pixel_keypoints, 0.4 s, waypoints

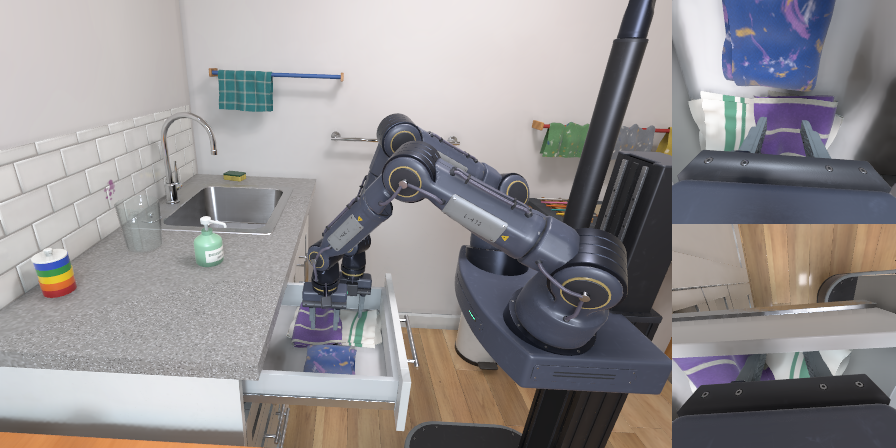R 39 261 1118, -7 95 30, 100 7 0, 52. L -31 266 1004, -3 88 47, -100 -5 2, 48. Base. Camera 1451, 3 -92 -39

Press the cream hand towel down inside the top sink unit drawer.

R515573499500626499524630499 L488591497475644498500646498
